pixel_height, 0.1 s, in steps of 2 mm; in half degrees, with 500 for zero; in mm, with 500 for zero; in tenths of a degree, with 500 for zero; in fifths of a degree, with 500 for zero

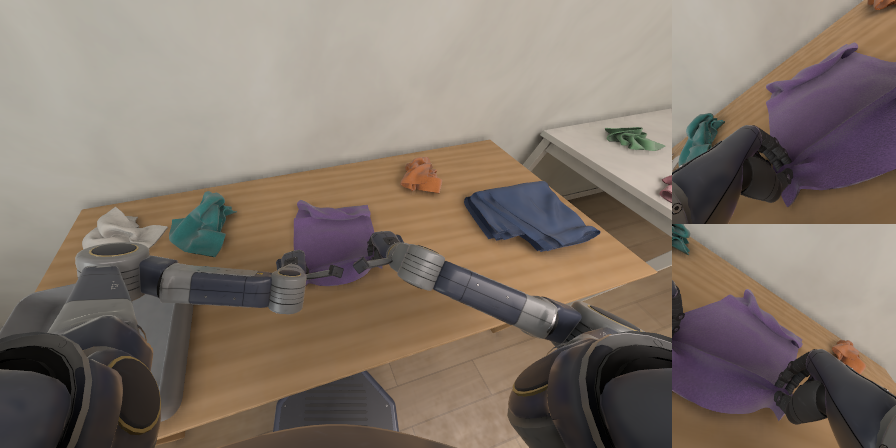R 110 565 321, -8 99 9, -12 -10 99, 1, tips 18 44 122, 23 60 125, 4 60 125, -12 55 122, -28 57 109. L -95 610 292, 5 100 7, 25 6 -97, 2, tips 15 -43 122, 20 -60 125, 4 -59 124, -12 -55 122, -28 -57 109. Base. Head 0 52. Camera 1426, 0 79 62, 100 0 0

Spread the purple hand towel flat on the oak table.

R373257431500500500499t502527485i497480492m501491496r500500500l500500500 L303273409500500500498t505472485i500521492m501509496r500500500l500501500 B500500500 E501500
